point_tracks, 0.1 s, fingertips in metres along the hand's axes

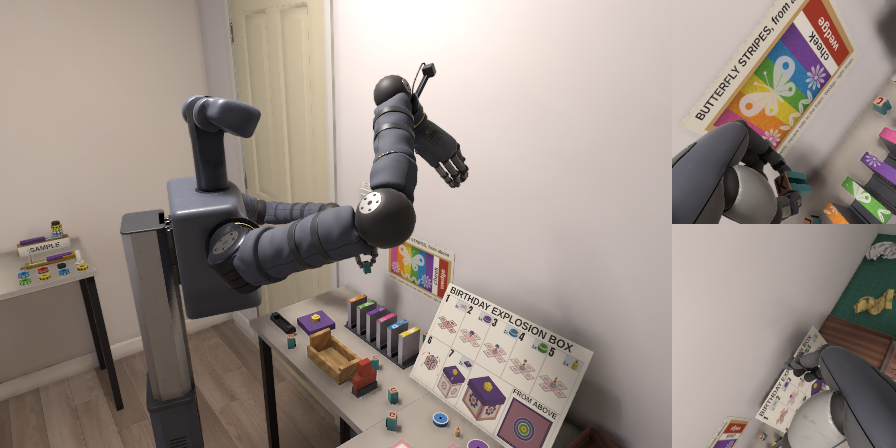R 237 -141 1070, 19 38 91, 78 51 -37, 96, tips 15 -12 123, 21 106 124, 4 106 125, -13 107 122, -28 104 102. L 102 132 1571, 6 90 43, -96 18 -24, 8, tips 15 -30 124, 15 -62 125, 7 -45 63, -10 -43 56, -22 -41 51. Camera 919, -2 -93 -35
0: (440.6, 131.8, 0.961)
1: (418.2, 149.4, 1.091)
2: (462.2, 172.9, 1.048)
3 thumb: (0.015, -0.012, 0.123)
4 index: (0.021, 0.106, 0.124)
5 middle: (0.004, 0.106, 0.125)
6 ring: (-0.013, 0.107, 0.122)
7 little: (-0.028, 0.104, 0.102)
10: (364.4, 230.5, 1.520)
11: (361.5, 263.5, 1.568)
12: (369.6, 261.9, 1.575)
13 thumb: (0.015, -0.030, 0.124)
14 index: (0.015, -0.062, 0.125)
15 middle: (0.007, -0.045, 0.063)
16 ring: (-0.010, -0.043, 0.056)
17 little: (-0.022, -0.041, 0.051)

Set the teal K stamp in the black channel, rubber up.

0: (440.6, 131.6, 0.961)
1: (418.2, 149.3, 1.091)
2: (462.3, 172.8, 1.048)
10: (358.2, 229.8, 1.520)
11: (356.7, 262.5, 1.570)
12: (362.6, 261.8, 1.572)
13 thumb: (0.016, -0.046, 0.119)
14 index: (0.018, -0.046, 0.120)
17 little: (-0.021, -0.041, 0.051)
